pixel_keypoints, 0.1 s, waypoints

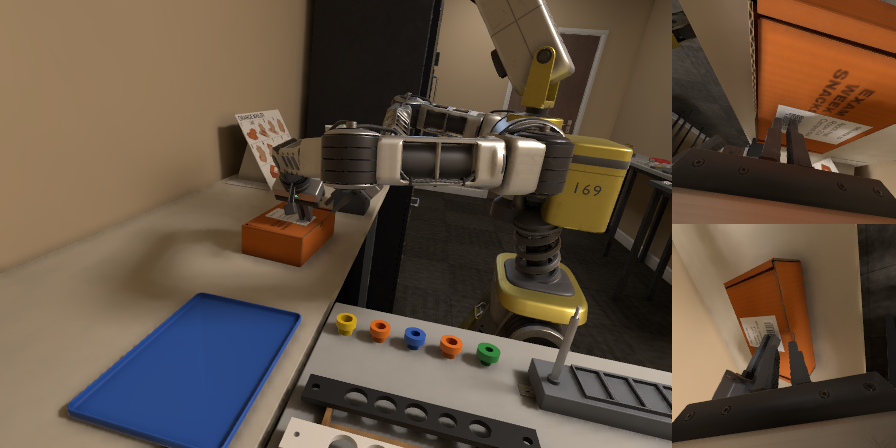R -7 -49 973, -65 62 43, 69 72 0, 14. L -77 -22 993, 10 58 81, -95 -20 26, 9. Base. Camera 1277, 9 -93 -34

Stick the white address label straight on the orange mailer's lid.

R519395559483442540501462533 L452422458453469465472475458 B500500500
